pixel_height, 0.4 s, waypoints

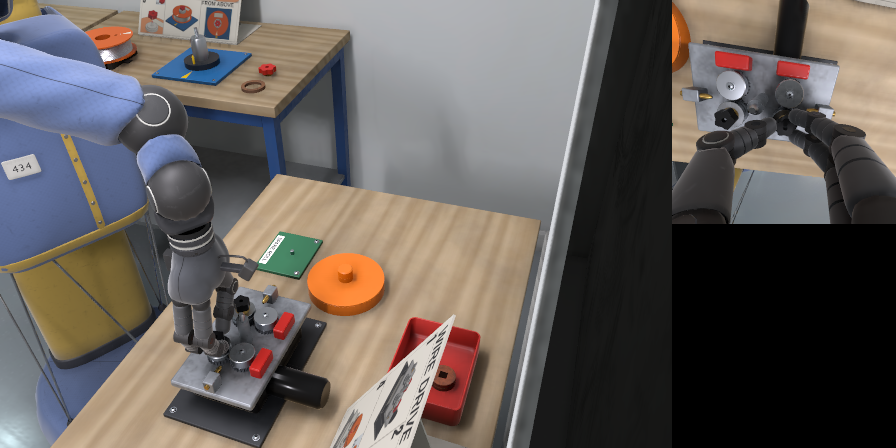R -222 689 634, -1 100 0, -30 0 -96, 15, tips 0 -21 177, 15 16 178, -15 18 179. Base. Camera 809, -4 61 79, 100 6 0

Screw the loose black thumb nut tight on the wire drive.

R216332120499584501485t500519492i500486494m500484494 B500500500
